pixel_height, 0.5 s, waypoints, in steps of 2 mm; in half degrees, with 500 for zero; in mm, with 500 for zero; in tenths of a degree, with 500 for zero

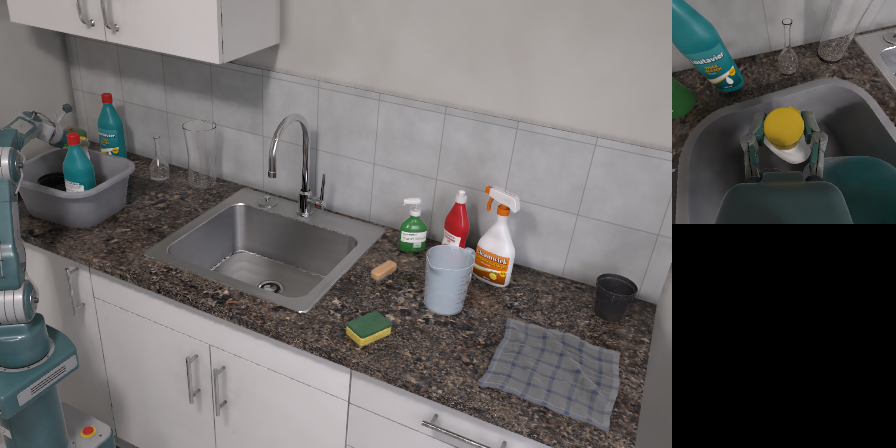R -816 871 2063, 55 52 65, 76 0 -64, 38. Base. Camera 2088, 2 49 87, 100 -5 0

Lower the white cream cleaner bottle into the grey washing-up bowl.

R083146599500500500462 B500500500
